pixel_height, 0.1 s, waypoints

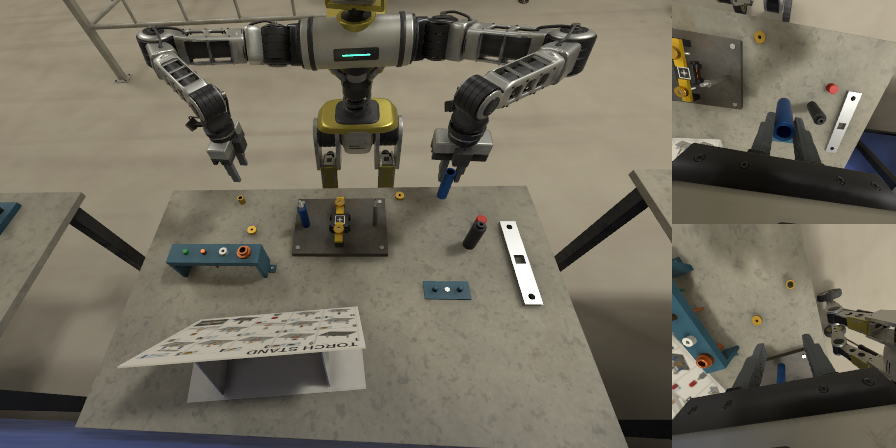R -306 600 576, 0 100 0, 14 0 99, 50. L 230 559 484, 0 100 0, 99 0 -12, 25. Base. Camera 800, -6 84 54, 100 7 0

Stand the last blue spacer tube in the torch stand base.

R238170199500490500500 L444174246500500500490 B499500500
